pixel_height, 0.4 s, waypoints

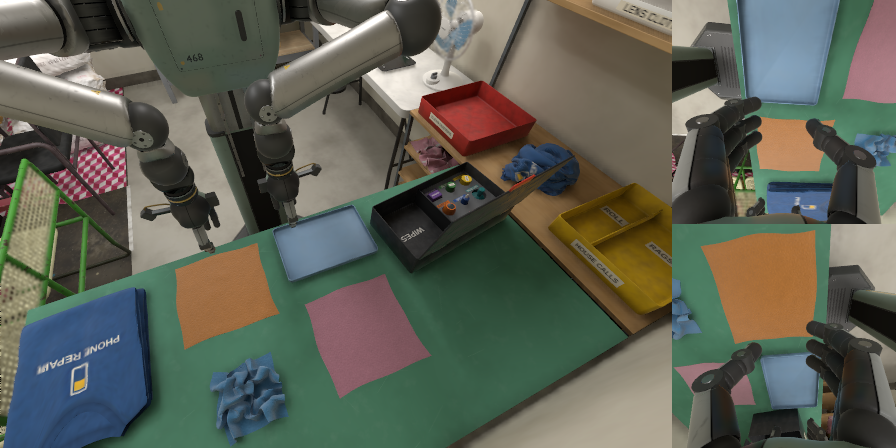R -310 613 413, 0 100 0, -36 0 93, 52, tips 0 -36 145, 23 34 146, 0 34 146, -23 34 146. L -122 615 490, 0 100 1, 36 1 -93, 52, tips 0 35 145, 23 -34 146, 0 -34 146, -23 -34 146. Base. Camera 820, 0 81 59, 100 0 0

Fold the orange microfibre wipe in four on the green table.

R207235208500500500501t500499500i500501500m500501500r500501500 L287211205500500500501t500500500i500500500m500500500r500500500 B535404500
